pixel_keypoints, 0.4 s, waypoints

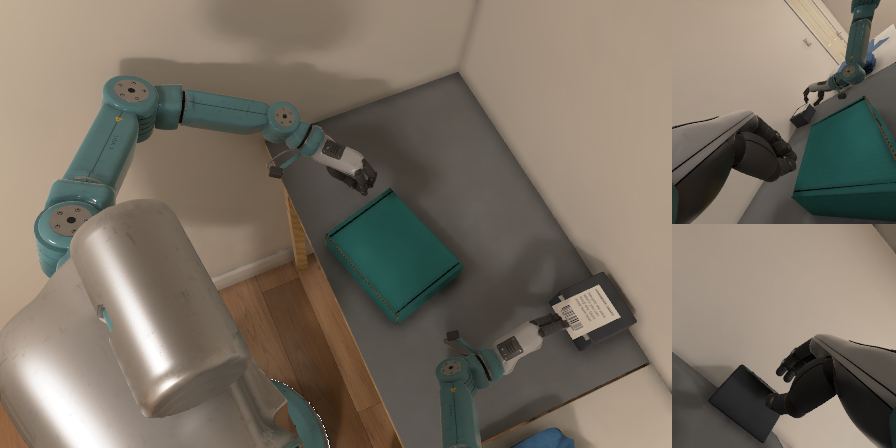R 425 206 1200, 80 -12 59, 43 -56 -71, 30, tips 15 24 124, 21 69 126, 4 69 125. L 56 -74 1259, 44 53 73, -83 -9 56, 0, tips 15 -42 124, 21 -50 125, 4 -49 124. Base. Camera 1254, 0 -43 -90

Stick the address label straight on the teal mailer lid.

R676672503708658500723643503t500500499i500500500m500500500 L506384503523438503532440503t501498499i500503499m500500500 B500500500
